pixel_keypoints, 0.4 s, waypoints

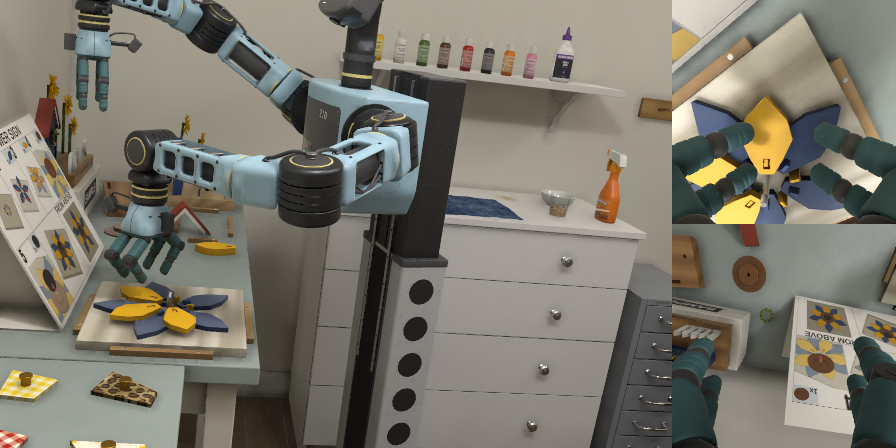R -485 -248 1476, -12 96 26, 35 29 -89, 112, tips 19 -66 131, 19 66 131, -19 66 131, -19 -66 131. L -325 91 1263, -13 96 26, 43 -18 88, 41, tips 18 29 113, 19 -29 113, -19 -29 113, -19 29 113. Base. Camera 1355, 12 -96 -26

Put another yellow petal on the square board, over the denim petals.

R258220500 L350431609351516608340530606t500500500i500500500m500500500r500501501
